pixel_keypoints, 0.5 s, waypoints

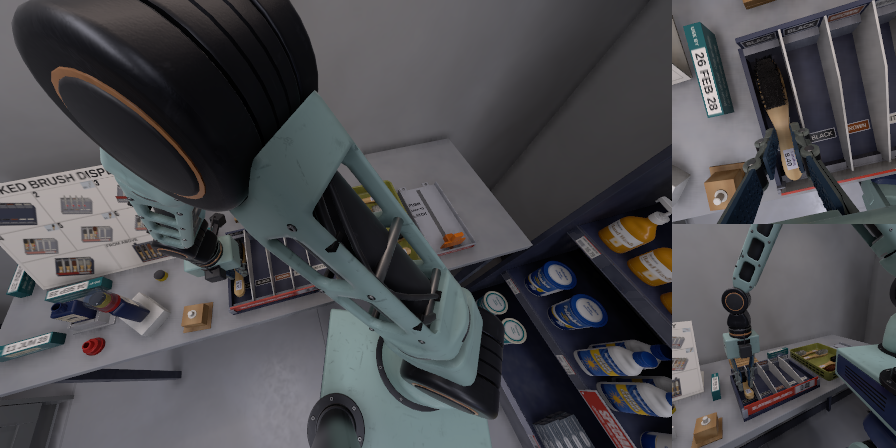R -271 131 662, -5 40 91, 96 -22 15, 21. Base. Camera 696, 0 -53 -85

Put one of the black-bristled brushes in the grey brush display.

R383552497390573496411565499
